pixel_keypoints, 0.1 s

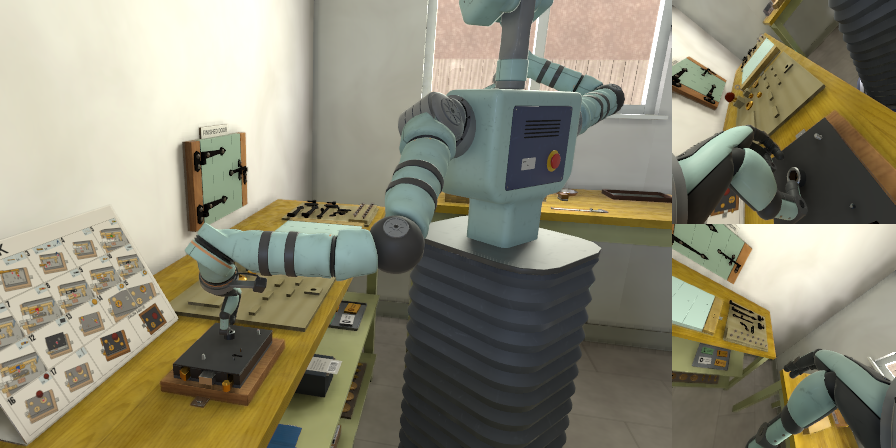R 495 -362 1586, -2 96 26, -60 -22 77, 81, tips 13 -10 103, 18 89 104, 3 90 105. L -201 198 880, -10 98 17, 3 18 -98, 19, tips 14 -17 90, 14 -61 92, 5 -37 62. Base. Camera 478, 2 -96 -27

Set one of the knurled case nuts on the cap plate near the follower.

R648284500657340500632338500 L399547534396643532399630536t500501500i500499500m500500500 B500500500
